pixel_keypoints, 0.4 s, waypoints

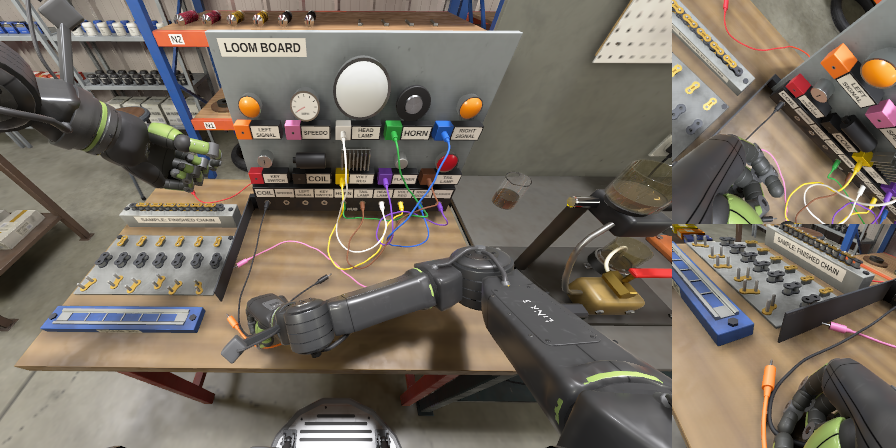R -172 236 523, -34 77 54, -52 -63 57, 0, tips 18 38 106, 19 51 107, 6 44 65, -10 42 57, -22 41 52. L -177 -98 389, 88 14 45, 46 -9 -88, 11, tips 17 -28 106, 18 -65 108, 7 -43 74, -10 -41 66, -21 -39 60. Base. Head 0 47. Camera 540, 0 -68 -73

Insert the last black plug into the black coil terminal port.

R429613500421673494416654506t499490501i498514501m500498507r500499505l500499504 L293373502389402507387410496t500500500i500499500m500500500r500500500l500500500 B500500500 E501500
